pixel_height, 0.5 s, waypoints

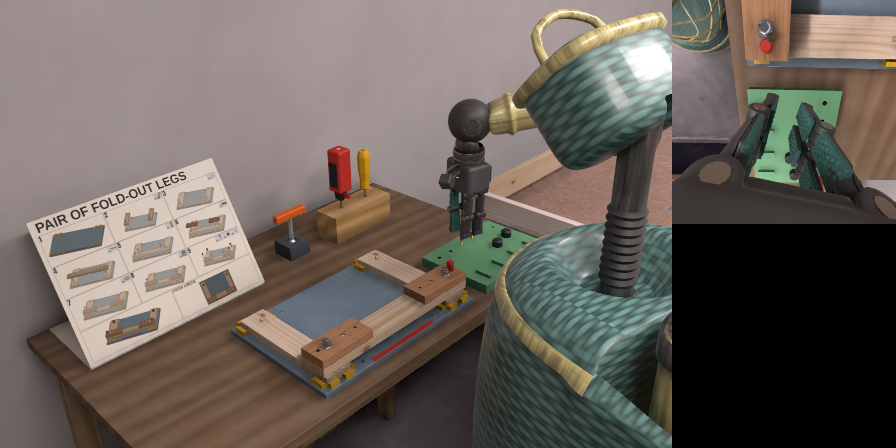R 236 723 1368, -1 100 0, -46 0 89, 25. Camera 862, -2 46 89, 100 5 0

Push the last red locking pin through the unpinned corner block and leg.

R484199135499565500500
